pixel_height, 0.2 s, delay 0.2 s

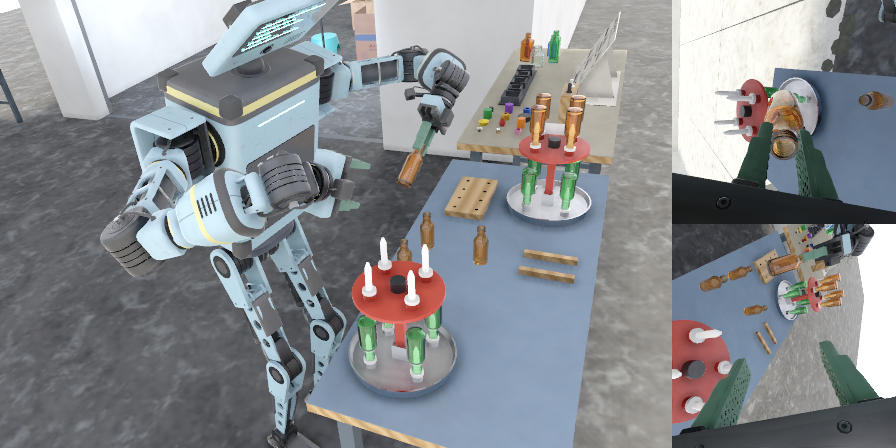R -16 518 932, 53 48 70, 35 -88 33, 66. L 143 629 1289, -48 60 -64, 32 80 50, 22. Base. Camera 995, -6 54 84, 99 11 0

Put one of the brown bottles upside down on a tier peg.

R380169481523498476500 L422137425471501519478 B500500500
